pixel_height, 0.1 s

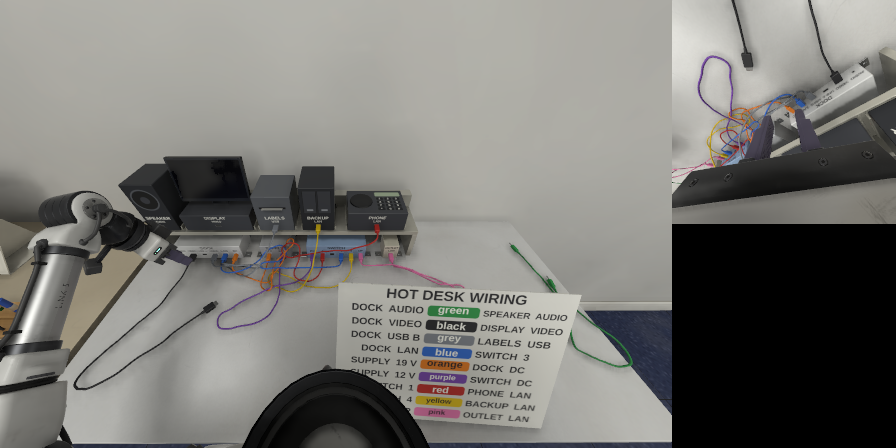R -396 452 360, 17 93 32, -87 -2 50, 31. Base. Head 0 43. Camera 619, 0 68 73, 100 0 0

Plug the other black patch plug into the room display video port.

R192275121500519498500 B500500500
